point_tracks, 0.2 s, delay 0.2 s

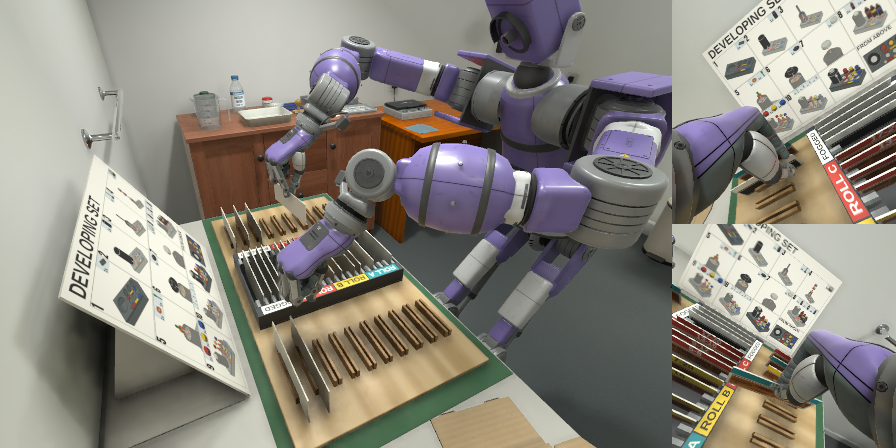R -108 -72 791, -2 87 50, -91 19 -36, 0, tips 14 38 124, 17 50 125, 7 44 65, -10 42 57. L -52 117 566, -3 86 51, 88 -22 42, 2, tips 15 -34 125, 16 -59 125, 6 -43 72, -10 -41 65. Base. Camera 1348, 0 -85 -52
0: (283.5, 137.5, 0.731)
1: (290.9, 189.9, 0.795)
2: (282.2, 191.3, 0.788)
3: (0.014, 0.038, 0.124)
4: (0.017, 0.050, 0.125)
5: (0.007, 0.044, 0.065)
6: (-0.010, 0.042, 0.057)
10: (301.0, 232.7, 0.504)
11: (308.8, 294.1, 0.571)
12: (296.0, 298.3, 0.561)
13: (0.015, -0.034, 0.125)
14: (0.016, -0.059, 0.125)
15: (0.006, -0.043, 0.072)
16: (-0.010, -0.041, 0.065)
base: (0.000, 0.000, 0.000)

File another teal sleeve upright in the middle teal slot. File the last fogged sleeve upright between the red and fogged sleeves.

0: (327.7, 144.6, 0.695)
1: (331.3, 200.2, 0.754)
2: (322.4, 201.4, 0.747)
3: (0.017, 0.051, 0.120)
4: (0.018, 0.044, 0.122)
5: (0.007, 0.045, 0.063)
6: (-0.010, 0.043, 0.056)
10: (302.0, 263.8, 0.447)
11: (312.4, 327.3, 0.515)
12: (298.3, 332.5, 0.506)
13: (0.015, -0.035, 0.125)
15: (0.006, -0.043, 0.074)
16: (-0.010, -0.041, 0.066)
